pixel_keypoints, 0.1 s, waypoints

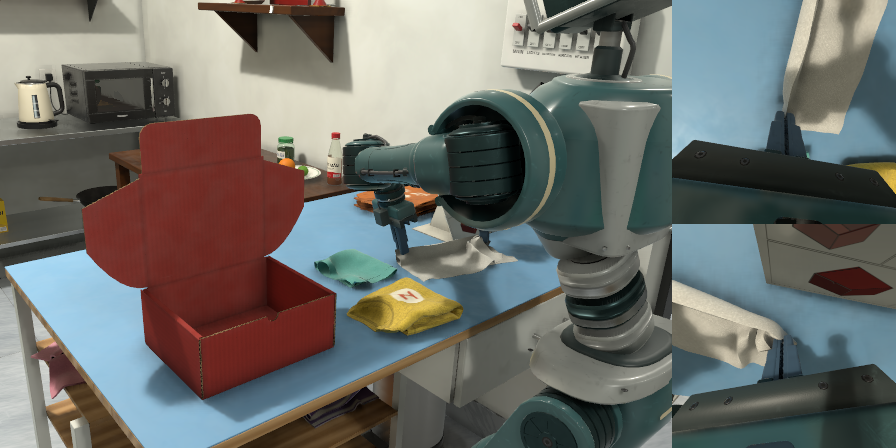R 368 32 1538, 4 97 24, 45 -23 86, 2. L 155 56 1445, 24 90 37, 46 22 -86, 2. Base. Camera 570, 3 -94 -33

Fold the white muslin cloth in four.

R646445499642516505643514501 L551462507564532509559530505 B500500500
